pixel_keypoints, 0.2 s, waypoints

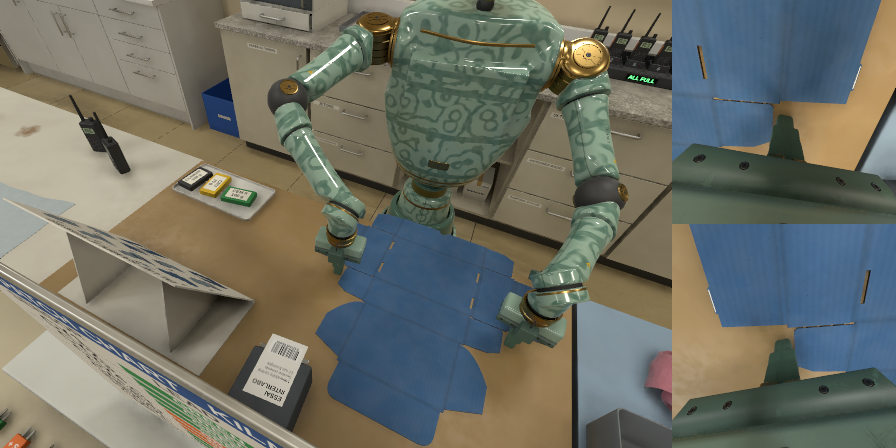R 6 114 872, -5 68 73, 95 25 -18, 0. L 382 256 755, -4 70 72, 83 43 -37, 0. Base. Camera 717, 4 -70 -72

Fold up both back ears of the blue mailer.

R506521499500566499507569499 L694630504674675505665667504 B500500500
